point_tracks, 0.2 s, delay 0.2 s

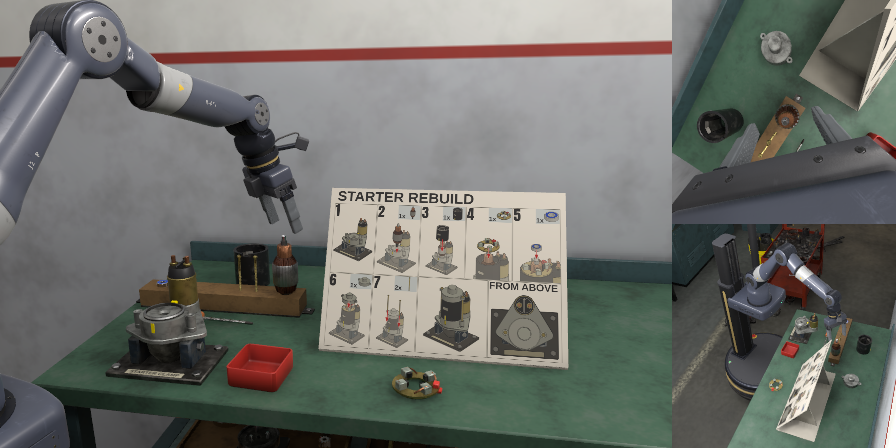R -103 -5 1148, 27 86 43, 60 20 -78, 78. Camera 495, -2 -96 -27
0: (263.6, 166.0, 1.096)
1: (270.6, 215.7, 1.186)
2: (296.6, 225.6, 1.110)

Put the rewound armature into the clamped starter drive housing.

0: (262.6, 181.4, 1.105)
1: (269.7, 229.6, 1.195)
2: (295.4, 240.4, 1.119)
